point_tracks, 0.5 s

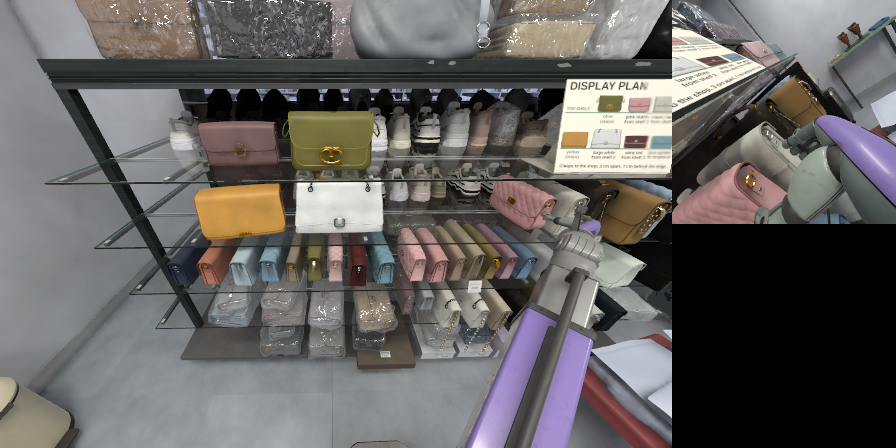R 699 -24 693, 11 -41 91, 99 6 -9, 77, tips 15 2 122, 21 93 122, 4 94 123, -12 94 120, -28 94 102. Base. Head -2 33. Camera 1347, 0 -84 -55
0: (598.1, 232.6, 0.584)
1: (544.0, 214.4, 0.698)
2: (578.0, 216.3, 0.689)
3: (0.015, 0.002, 0.122)
4: (0.021, 0.093, 0.122)
5: (0.004, 0.094, 0.123)
6: (-0.012, 0.094, 0.120)
7: (-0.028, 0.094, 0.102)
base: (0.000, 0.000, 0.000)
head: (-0.031, 0.580)

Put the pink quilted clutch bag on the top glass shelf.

0: (583.3, 224.1, 0.617)
1: (533.9, 208.1, 0.730)
2: (566.2, 209.8, 0.722)
3: (0.015, 0.001, 0.122)
4: (0.021, 0.094, 0.122)
6: (-0.012, 0.095, 0.120)
7: (-0.028, 0.094, 0.103)
head: (-0.032, 0.580)
